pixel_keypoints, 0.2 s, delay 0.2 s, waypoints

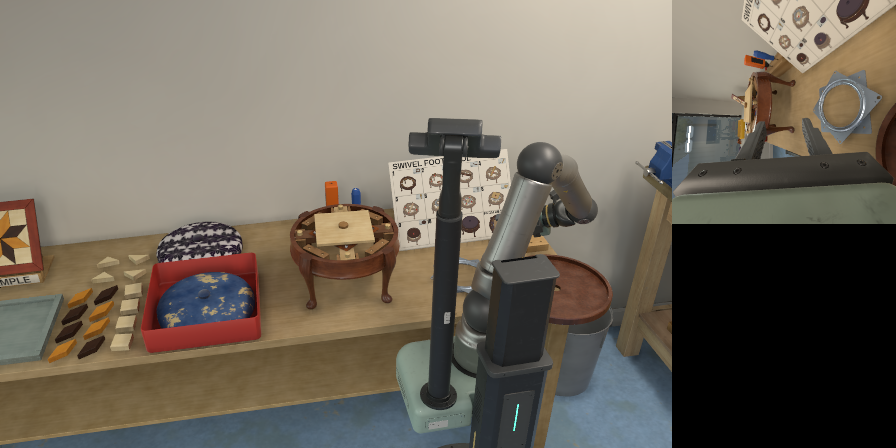R 491 0 1828, -83 17 54, 51 65 57, 50. Base. Camera 1224, -5 -84 -53

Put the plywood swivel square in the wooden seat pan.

R670456510627468511640487511 B500499500
